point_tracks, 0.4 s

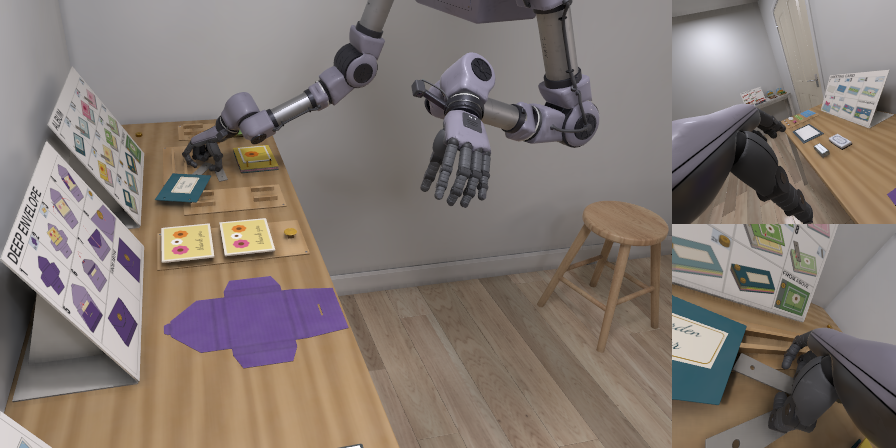R -366 -151 1731, -12 87 48, -92 -28 29, 20, tips 15 22 108, 23 71 109, 5 43 75, -11 40 66, -27 37 60. L 160 -55 1002, -35 93 13, -13 -18 97, 96, tips 15 12 123, 26 -105 124, 5 -106 125, -16 -106 122, -40 -102 103. Base. Camera 752, 3 -86 -50
0: (203.5, 127.7, 1.673)
1: (209.0, 170.3, 1.725)
2: (196.7, 166.6, 1.737)
3: (0.015, 0.022, 0.108)
4: (0.023, 0.071, 0.109)
5: (0.005, 0.043, 0.075)
6: (-0.011, 0.040, 0.066)
7: (-0.027, 0.037, 0.060)
10: (463.2, 117.5, 0.986)
11: (425.1, 184.0, 1.058)
12: (445.7, 193.4, 0.945)
13: (0.015, 0.012, 0.123)
14: (0.026, -0.105, 0.124)
15: (0.005, -0.106, 0.125)
16: (-0.016, -0.106, 0.122)
17: (-0.040, -0.102, 0.103)
base: (0.000, 0.000, 0.000)

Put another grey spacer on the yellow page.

0: (203.9, 128.7, 1.675)
1: (208.2, 170.8, 1.729)
2: (198.3, 167.8, 1.738)
3: (0.016, 0.026, 0.109)
4: (0.022, 0.063, 0.110)
6: (-0.011, 0.040, 0.067)
10: (463.4, 117.4, 0.986)
11: (425.3, 183.9, 1.058)
12: (445.9, 193.2, 0.945)
